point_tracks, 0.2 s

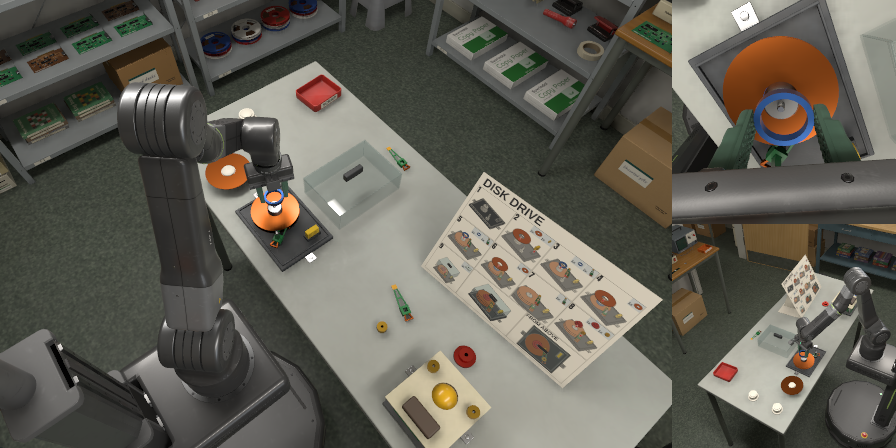R -161 -75 1224, 0 53 85, 95 -25 16, 50. Base. Camera 1100, 1 -53 -85
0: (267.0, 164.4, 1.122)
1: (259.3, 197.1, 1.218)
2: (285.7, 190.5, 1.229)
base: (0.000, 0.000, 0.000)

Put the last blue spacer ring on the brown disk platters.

0: (265.8, 167.5, 1.124)
1: (260.3, 199.4, 1.221)
2: (282.1, 193.9, 1.231)
